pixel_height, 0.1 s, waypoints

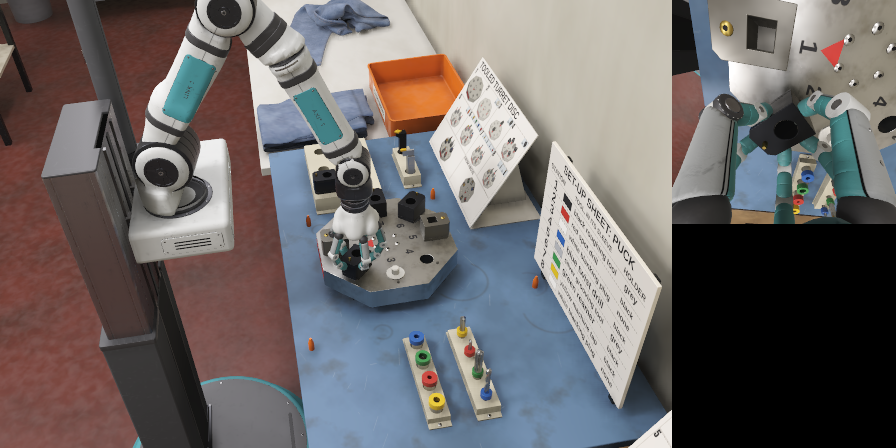R -19 1064 1160, -1 100 1, 81 1 -59, 42, tips 0 -34 146, 36 -13 146, 15 22 145, -15 22 145, -36 -12 146. Base. Camera 1192, -4 64 77, 100 6 0

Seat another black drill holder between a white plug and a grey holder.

R357257123499501499485t500523488i469506485m501478491r498479491l531506485 B500500500
